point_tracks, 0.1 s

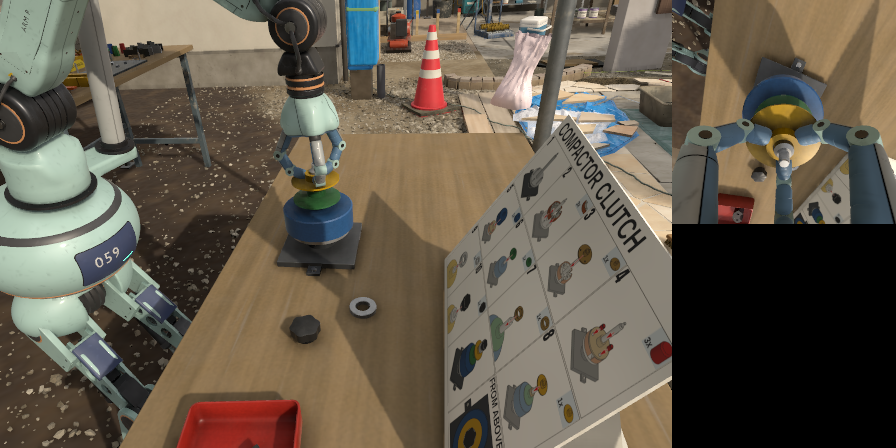R -35 -77 777, 7 85 52, 96 9 -28, 28, tips 0 -23 132, 19 11 132, -19 11 131. Base. Camera 480, -6 -85 -52
0: (307.4, 110.6, 0.715)
1: (301.8, 177.6, 0.784)
2: (327.9, 179.2, 0.771)
3: (0.000, -0.023, 0.132)
4: (0.019, 0.011, 0.132)
5: (-0.019, 0.011, 0.131)
base: (0.000, 0.000, 0.000)

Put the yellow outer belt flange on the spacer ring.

0: (306.6, 111.3, 0.716)
1: (305.1, 178.3, 0.783)
2: (323.0, 179.5, 0.774)
3: (0.000, -0.021, 0.131)
4: (0.016, 0.008, 0.131)
5: (-0.016, 0.009, 0.131)
